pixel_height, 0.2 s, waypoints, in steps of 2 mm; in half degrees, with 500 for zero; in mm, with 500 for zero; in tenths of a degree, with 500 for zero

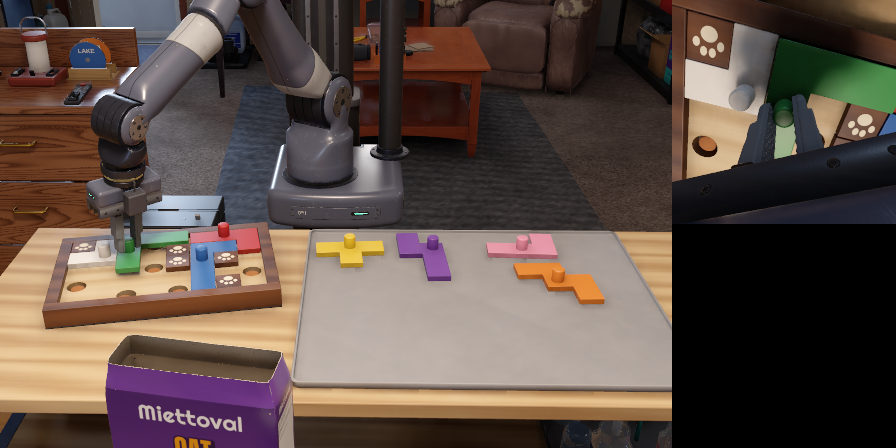R -355 631 1217, -9 99 10, 76 1 65, 19. Base. Camera 1548, 0 44 90, 100 1 0

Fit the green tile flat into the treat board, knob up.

R127243456500500500481 B500500500
